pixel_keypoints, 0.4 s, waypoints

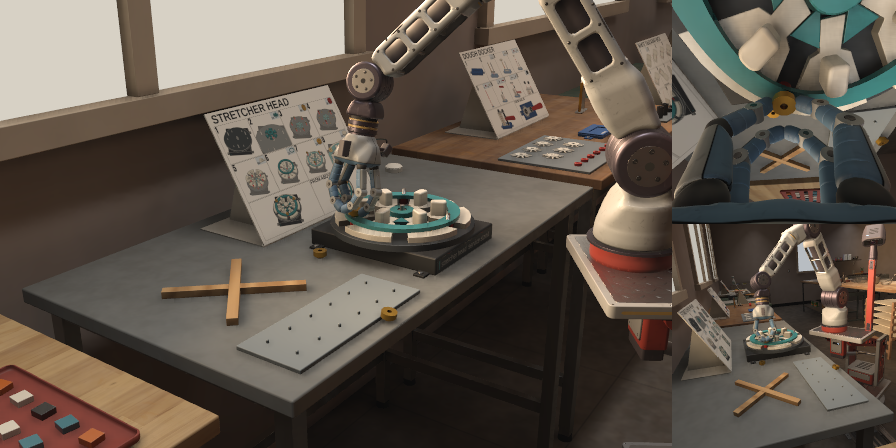R 27 -32 1529, -16 97 17, 70 24 -67, 21, tips 18 -18 146, 18 19 146, -18 5 142, -18 -5 142. Base. Camera 584, -2 -94 -34

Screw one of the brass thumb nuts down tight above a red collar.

R524388495509469504512475507t501528486i500463480m500477486r500523486 B500500500
